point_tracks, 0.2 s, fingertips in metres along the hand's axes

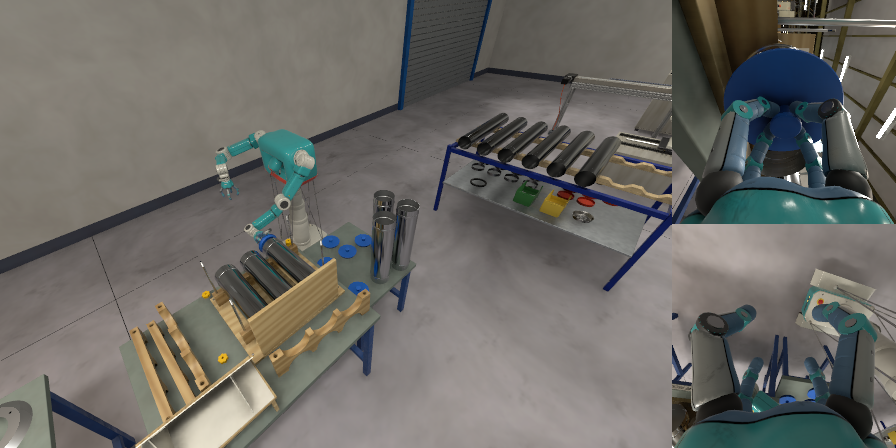R -775 -214 2063, 4 77 64, 97 -17 14, 79, tips 0 -46 123, 47 0 123, 0 46 123, -47 0 123. L -438 121 1783, 68 37 -64, 44 -90 -4, 19, tips 0 17 121, 16 0 120, 0 -15 120, -17 0 121. Base. Camera 1464, -4 -77 -64
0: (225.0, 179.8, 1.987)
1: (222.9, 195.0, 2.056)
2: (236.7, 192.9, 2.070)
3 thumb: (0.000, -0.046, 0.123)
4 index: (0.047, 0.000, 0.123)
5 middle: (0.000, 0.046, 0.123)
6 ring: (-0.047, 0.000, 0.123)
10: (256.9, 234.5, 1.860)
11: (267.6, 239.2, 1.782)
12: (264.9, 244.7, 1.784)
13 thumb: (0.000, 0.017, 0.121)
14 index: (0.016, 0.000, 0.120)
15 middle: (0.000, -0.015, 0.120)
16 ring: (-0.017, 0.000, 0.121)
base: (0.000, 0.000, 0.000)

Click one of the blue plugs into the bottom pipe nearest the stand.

3 thumb: (0.000, -0.047, 0.123)
10: (257.7, 235.6, 1.857)
11: (267.8, 240.7, 1.777)
12: (266.2, 244.2, 1.778)
13 thumb: (0.000, -0.004, 0.107)
14 index: (-0.012, 0.000, 0.101)
15 middle: (0.000, 0.014, 0.098)
16 ring: (0.014, 0.000, 0.098)
